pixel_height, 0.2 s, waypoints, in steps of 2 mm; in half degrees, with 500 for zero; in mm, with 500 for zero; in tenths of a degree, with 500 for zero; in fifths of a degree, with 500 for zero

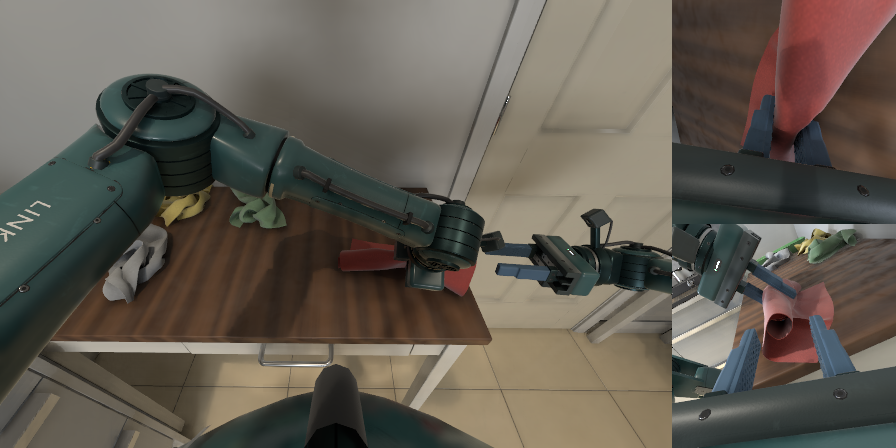R 291 363 311, -99 6 14, 15 19 97, 48. L 144 384 327, 8 83 55, -13 55 -82, 18. Base. Head 0 42. Camera 1278, 0 67 74, 100 0 0

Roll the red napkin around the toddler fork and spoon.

R498258457544497494504 L411261446491499501495 B500500500
